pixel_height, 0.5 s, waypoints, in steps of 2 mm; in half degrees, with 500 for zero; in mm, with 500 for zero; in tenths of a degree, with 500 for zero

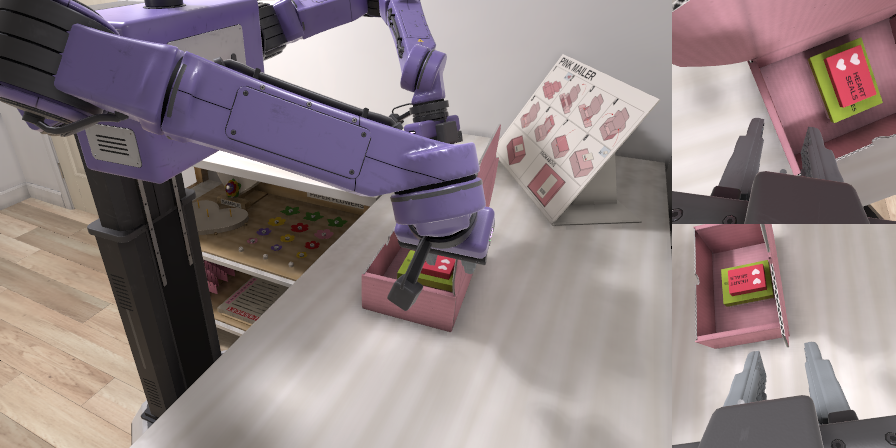R 136 346 513, 26 77 59, 91 1 -41, 37. L 185 400 825, 17 94 -31, -83 -3 -55, 36. Base. Camera 1336, -1 50 87, 100 3 0

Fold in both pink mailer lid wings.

R450256495 L484151491476576493500 B500500500
